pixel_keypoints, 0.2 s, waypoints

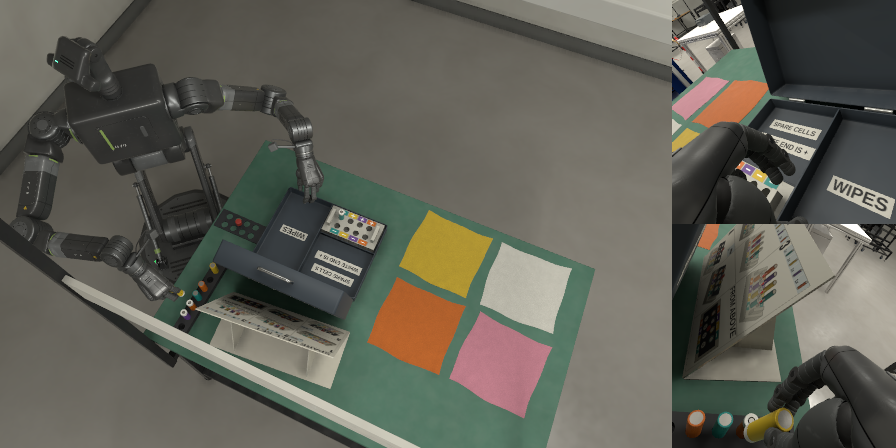R -505 200 1682, 18 33 93, 66 66 -36, 13, tips 15 32 124, 24 58 125, 6 61 125, -10 42 56, -22 42 51. L -108 -102 1835, -14 60 79, -45 -75 49, 38, tips 15 -20 125, 24 -74 126, 6 -73 126, -10 -40 66, -21 -39 60. Base. Camera 2564, -1 -45 -90

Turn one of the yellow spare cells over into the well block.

R313571508338572505341578508t502514496i498492497m500493497r500499501l501499501 L462417500446444493455467491t500501500i500500500m500500500r500500499l500500500 B500500500
